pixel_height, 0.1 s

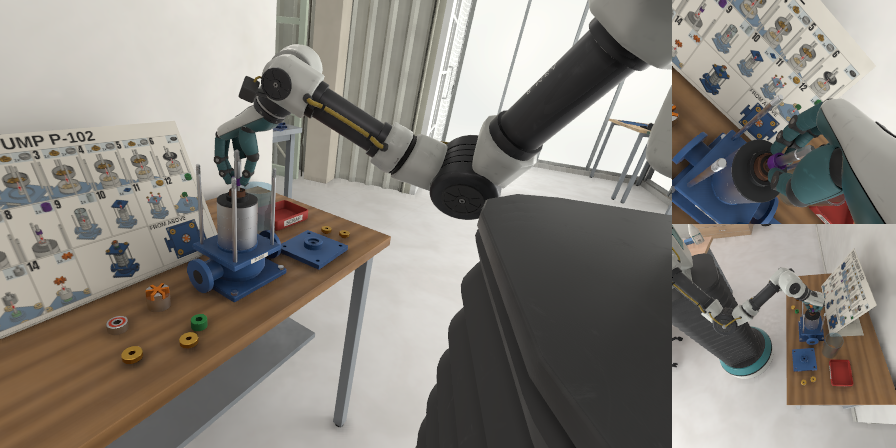R -161 226 658, 0 100 -1, -92 0 40, 11, tips 15 34 123, 24 61 125, 6 59 124, -10 40 59, -21 40 53. Base. Camera 435, 4 42 91, 99 -10 0

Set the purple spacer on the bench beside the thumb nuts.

R236161240500500500489t501503499i500498500m500498499r499501500l500500500 B500500500
